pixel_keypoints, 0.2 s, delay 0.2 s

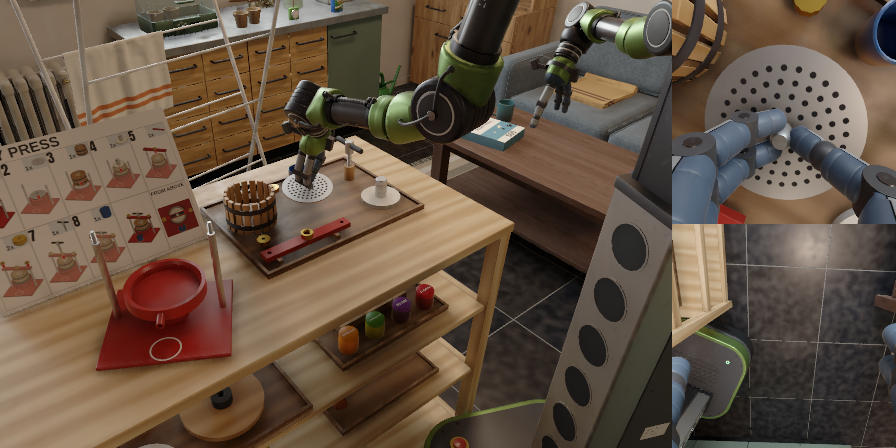R 560 -290 1434, -3 80 60, 71 -40 58, 126, tips 0 -75 146, 12 74 147, -12 74 147. L -65 -104 1282, -19 75 63, 48 -49 73, 2, tips 0 11 144, 12 -7 146, -12 -8 146. Base. Camera 718, 0 -83 -56

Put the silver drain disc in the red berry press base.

R722269500696347500723323500 L457313407447376420443381424t500491496i500506497m500508497 B500500500
